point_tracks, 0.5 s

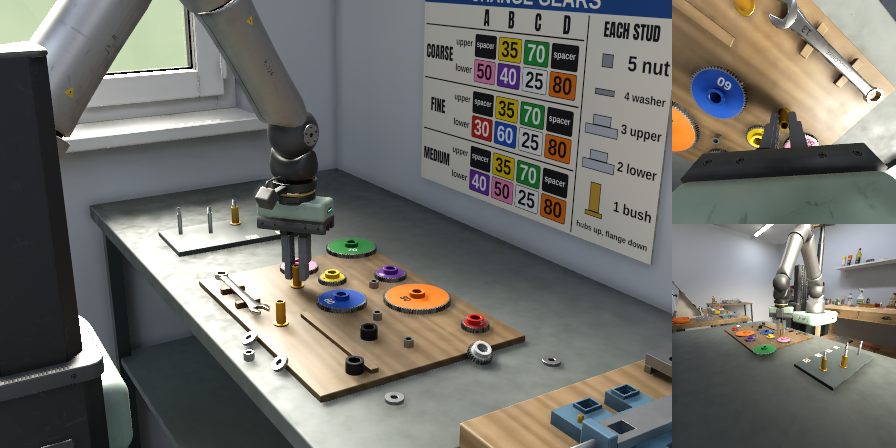R -61 75 1265, 1 95 31, -94 -9 32, 13. Base. Camera 506, -1 -95 -32
0: (294.0, 197.5, 1.228)
1: (305.7, 271.6, 1.260)
2: (286.5, 269.3, 1.271)
base: (0.000, 0.000, 0.000)

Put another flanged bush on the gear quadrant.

0: (289.4, 169.3, 1.224)
1: (297.6, 243.9, 1.258)
2: (285.8, 242.6, 1.265)
